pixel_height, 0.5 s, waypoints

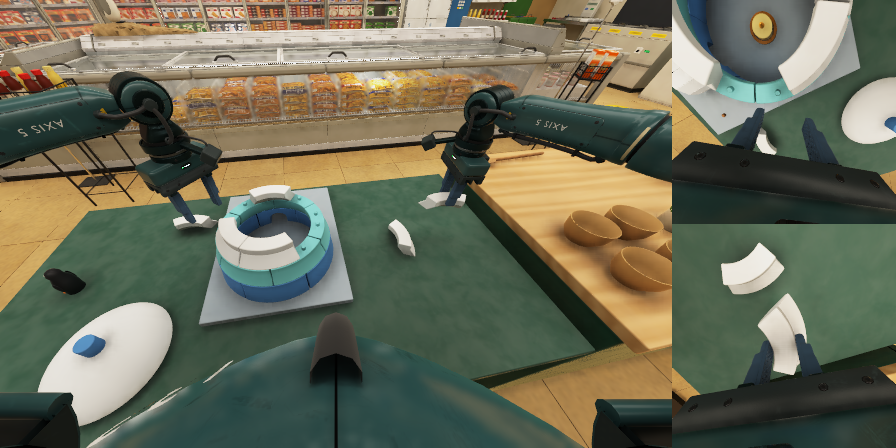R 279 352 441, 0 100 0, -4 0 100, 32. L -280 315 354, 1 100 -1, -50 -1 -87, 54. Base. Head 0 46. Camera 480, 0 72 70, 100 0 0

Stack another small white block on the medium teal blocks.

R375187165500555500468 L184204093501432501500 B500500500
